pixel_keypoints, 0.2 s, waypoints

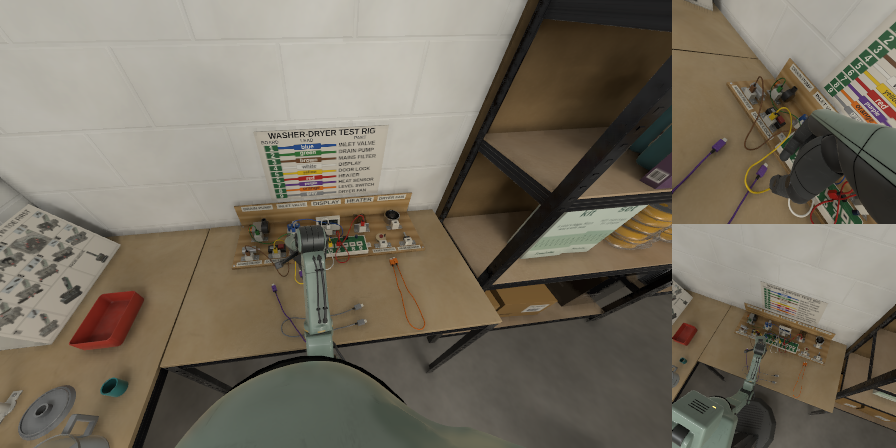R -133 140 818, 4 72 69, -49 -59 64, 15, tips 19 32 149, 20 80 150, 8 53 89, -13 48 80. Base. Head -17 46. Camera 1627, 0 -70 -72

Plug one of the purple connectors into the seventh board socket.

R449533483461567494453556494t500500500i500500500m500500500r500500500 B500500500
